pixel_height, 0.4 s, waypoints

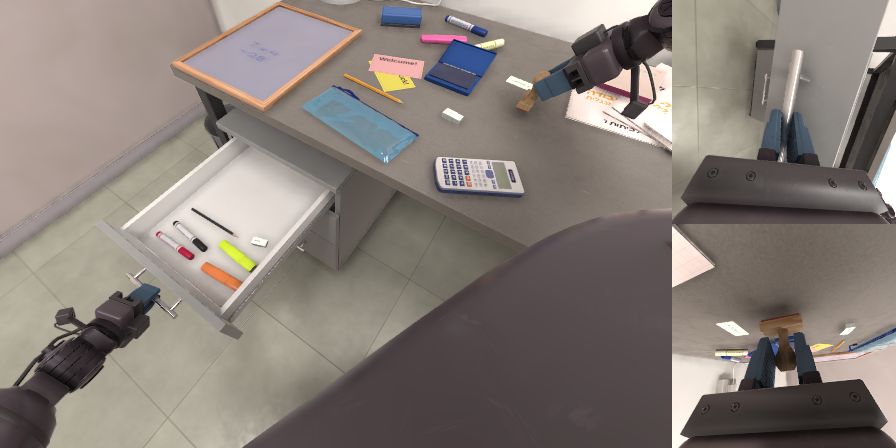R 409 318 495, -41 83 38, -66 2 -75, 26. L -420 607 171, 14 53 84, 32 -83 46, 12. Camera 635, 0 86 50, 100 0 0

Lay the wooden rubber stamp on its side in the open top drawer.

R541055375501476482474 L146293028500499500488
